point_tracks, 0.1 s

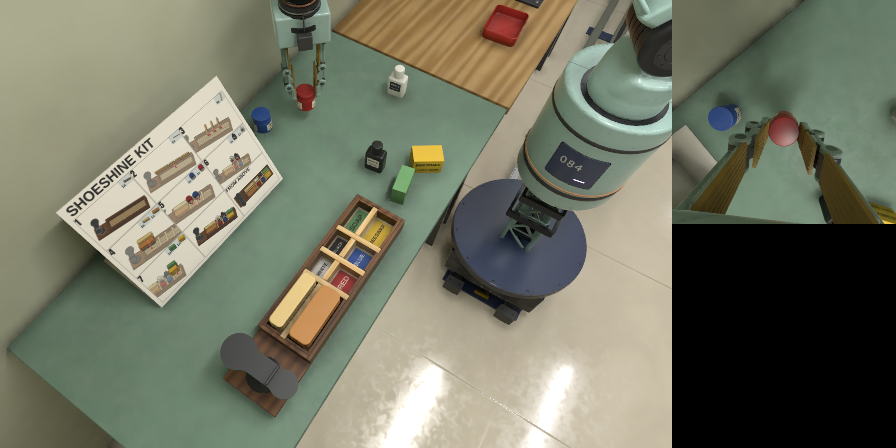R -79 -348 1197, -1 47 88, 98 -17 11, 47. Camera 1814, 0 -48 -88
0: (301.5, 48.8, 1.091)
1: (290.9, 88.3, 1.193)
2: (316.9, 84.6, 1.200)

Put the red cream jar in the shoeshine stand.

0: (303.7, 58.7, 1.054)
1: (295.0, 98.1, 1.157)
2: (317.9, 96.0, 1.161)
